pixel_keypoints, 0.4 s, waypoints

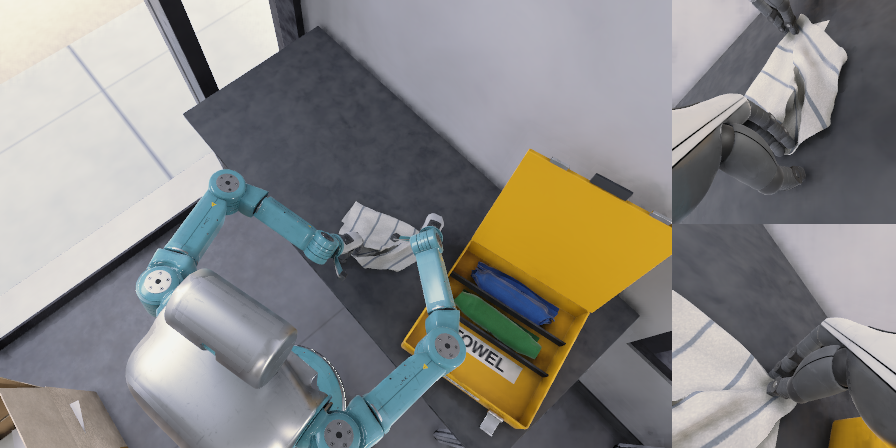R 277 35 1399, 5 39 92, 48 -82 32, 0, tips 15 39 125, 21 51 126, 6 52 126. L 41 93 1393, -2 45 89, -72 62 -33, 25, tips 15 -27 124, 21 -67 126, 4 -67 125. Base. Camera 1339, -4 -39 -92

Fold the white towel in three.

R596492500t504534484i497477489m498488494 L511531494504562496513549494t501501500i500500499m500500501 B500500500
